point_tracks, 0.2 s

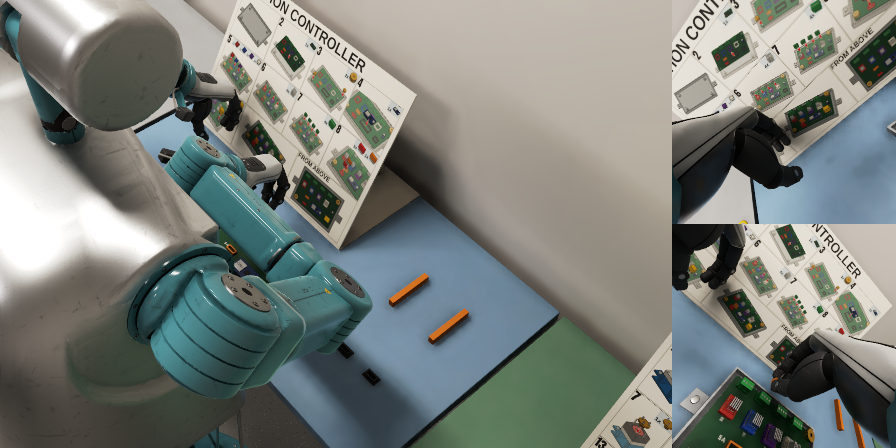R -119 -34 1358, 5 58 81, 76 -55 35, 1, tips 15 38 124, 21 54 125, 4 55 125. L -212 -167 1460, -7 64 76, -74 48 -48, 36, tips 15 -22 124, 21 -73 125, 5 -73 125. Base. Camera 1917, 1 -63 -78
0: (252.9, 155.0, 1.260)
1: (257.3, 205.6, 1.355)
2: (267.3, 198.7, 1.362)
3: (0.015, 0.038, 0.124)
4: (0.021, 0.054, 0.125)
5: (0.004, 0.055, 0.125)
10: (212.3, 75.4, 1.368)
11: (202.1, 135.1, 1.446)
12: (227.6, 121.6, 1.473)
13: (0.015, -0.022, 0.124)
14: (0.021, -0.073, 0.125)
15: (0.005, -0.073, 0.125)
base: (0.000, 0.000, 0.000)

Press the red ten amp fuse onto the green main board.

0: (252.9, 155.0, 1.260)
1: (257.5, 205.5, 1.355)
2: (267.1, 198.8, 1.362)
3: (0.016, 0.051, 0.120)
4: (0.020, 0.045, 0.122)
5: (0.004, 0.050, 0.123)
10: (200.4, 70.8, 1.375)
11: (190.9, 130.5, 1.453)
12: (216.5, 117.2, 1.480)
13: (0.015, -0.021, 0.124)
14: (0.021, -0.072, 0.125)
15: (0.004, -0.073, 0.125)
